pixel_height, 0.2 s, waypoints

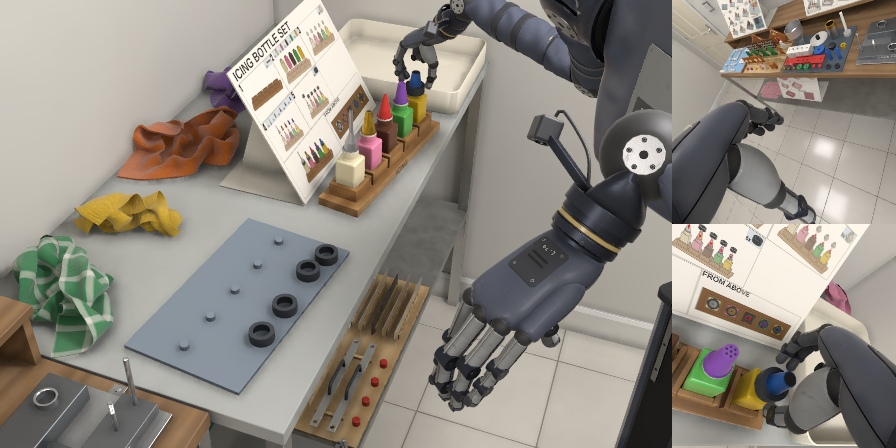R 170 858 1603, 2 100 0, -77 1 64, 47, tips 15 16 124, 24 78 125, 6 78 126, -10 40 66, -22 39 60. L 145 560 523, 0 100 0, 90 0 44, 96, tips 15 12 123, 21 -106 124, 4 -106 125, -13 -107 122, -28 -104 102. Camera 997, 0 62 79, 100 0 0

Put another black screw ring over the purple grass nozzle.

R415077141499453501501t500500500i500500500m500500500r500500500l500500500 L496356437500500500500
